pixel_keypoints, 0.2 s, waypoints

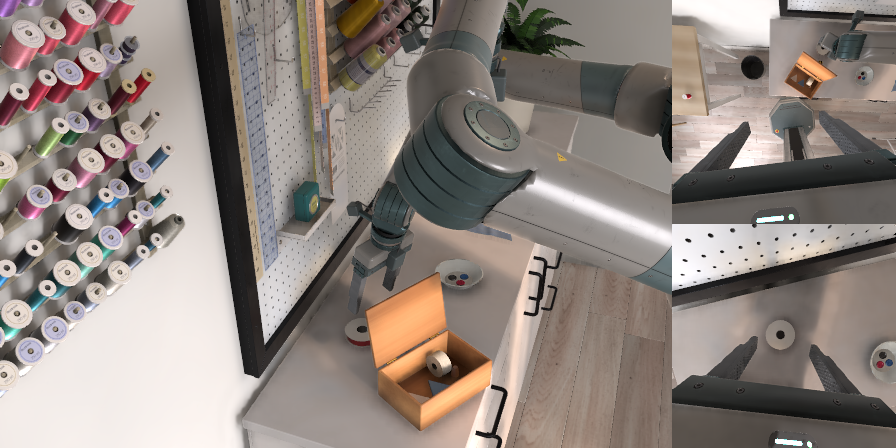R 75 152 1518, -14 73 67, 72 -40 57, 97. L 189 -70 1035, 5 85 53, 21 -53 82, 128. Camera 1059, -5 -85 -53

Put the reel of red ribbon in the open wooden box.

R537574526509646528551614520 L633310500
